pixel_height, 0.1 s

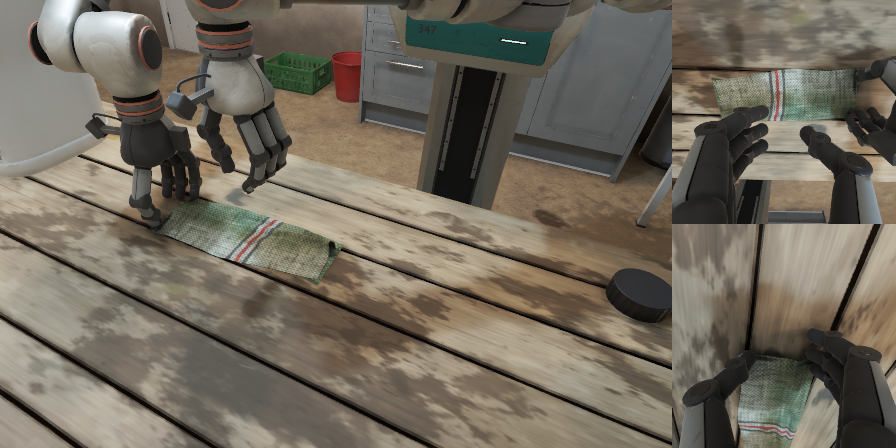R -255 384 531, 0 100 1, 18 -1 98, 59, tips 0 -43 145, 23 34 147, 0 34 147, -23 38 146. L -118 287 479, 0 100 0, -87 0 50, 36, tips 0 28 145, 23 -26 147, 0 -26 147, -23 -26 146. Base. Camera 402, 1 62 78, 100 -2 0

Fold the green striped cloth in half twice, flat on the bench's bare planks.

R169202016500500500469t500526495i500488498m500488498r500487499 L242167115500500500501t500500500i500500500m500500499r500500500 B500500500
